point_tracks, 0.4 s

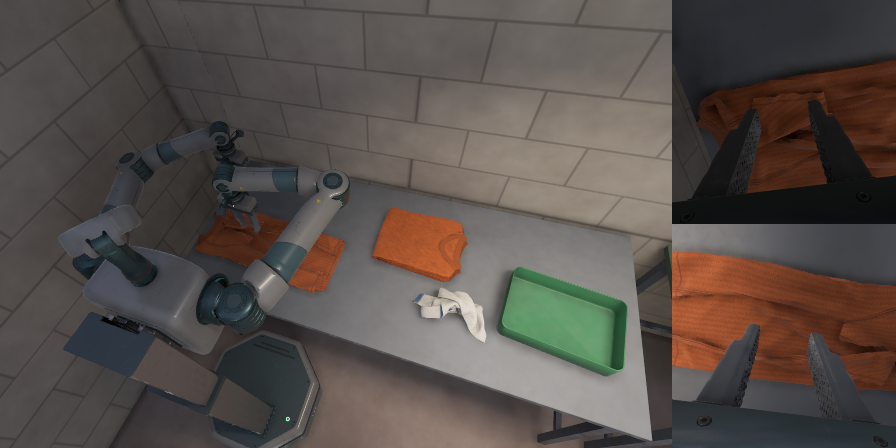R -316 7 1318, 11 57 81, -91 -27 31, 48. L -408 -190 1542, 10 57 81, 91 28 -30, 48. Base. Camera 1342, -10 -57 -81
0: (238.9, 205.0, 1.221)
1: (257.3, 227.5, 1.308)
2: (242.0, 222.4, 1.329)
10: (231.3, 159.1, 1.444)
11: (247.2, 181.0, 1.531)
12: (234.1, 177.2, 1.552)
base: (0.000, 0.000, 0.000)

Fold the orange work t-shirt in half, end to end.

0: (237.8, 205.0, 1.221)
1: (256.1, 227.4, 1.308)
2: (240.5, 222.6, 1.328)
10: (231.8, 158.8, 1.444)
11: (247.7, 180.5, 1.532)
12: (234.4, 177.0, 1.552)
